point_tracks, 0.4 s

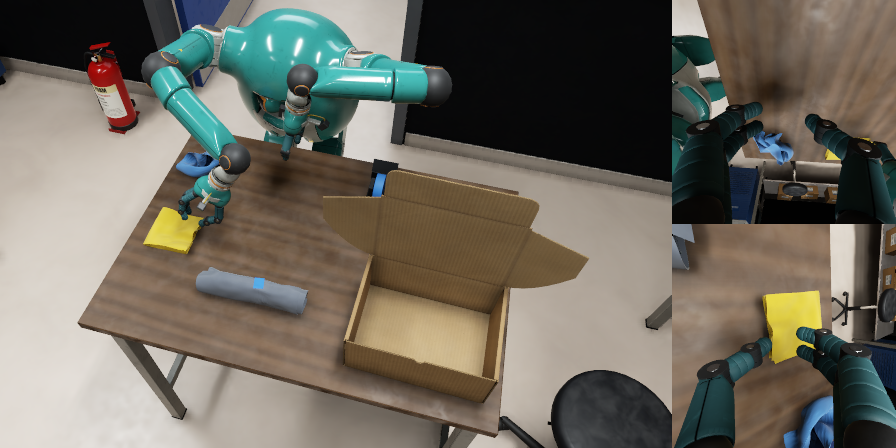R -359 -17 1379, -55 56 62, -81 -53 -24, 27, tips 0 -22 146, 12 22 147, -12 22 146. L -120 -203 1410, -19 51 84, -27 79 -55, 47, tips 0 32 146, 12 -31 147, -12 -31 147. Base. Camera 1184, 1 -60 -80
0: (213.5, 188.1, 1.304)
1: (202.4, 221.2, 1.385)
2: (186.4, 211.5, 1.374)
3: (0.000, -0.022, 0.146)
4: (0.012, 0.022, 0.147)
5: (-0.012, 0.022, 0.146)
10: (295.1, 114.0, 1.310)
11: (285.0, 154.6, 1.392)
12: (293.1, 136.3, 1.428)
13: (0.000, 0.032, 0.146)
14: (0.012, -0.031, 0.147)
15: (-0.012, -0.031, 0.147)
base: (0.000, 0.000, 0.000)

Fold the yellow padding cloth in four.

0: (207.9, 182.3, 1.293)
1: (200.7, 218.3, 1.372)
2: (184.9, 208.3, 1.367)
4: (0.012, 0.022, 0.146)
10: (295.1, 114.0, 1.310)
11: (285.0, 154.7, 1.392)
12: (293.1, 136.3, 1.428)
13: (0.000, 0.033, 0.146)
15: (-0.012, -0.032, 0.147)
